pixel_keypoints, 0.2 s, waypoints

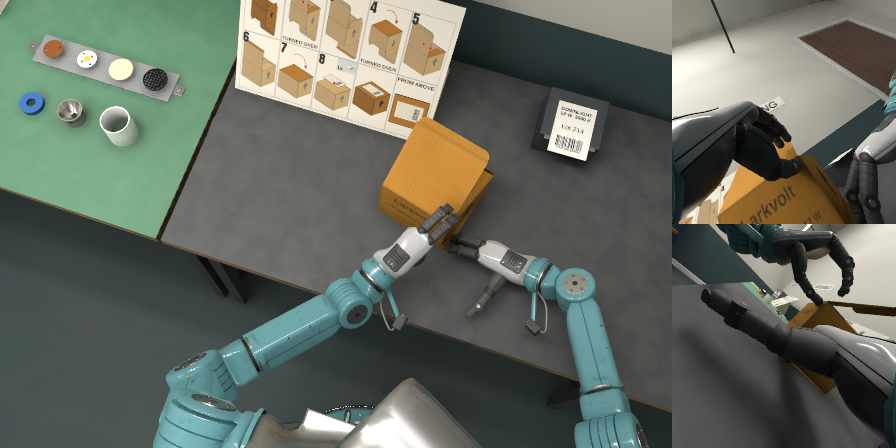R 261 68 1336, -39 1 92, -72 -63 -30, 55, tips 119 18 57, 26 87 127, 8 88 126. L 193 0 1202, 68 -47 56, -27 54 80, 30, tips 15 -24 124, 21 -69 125, 4 -70 125. Base. Camera 2102, 0 -32 -95

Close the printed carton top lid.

R665558507639569505619542510t500500500i494491499m496491501 L565548501603508499613487502t500498500i500500500m500500500 B500500500
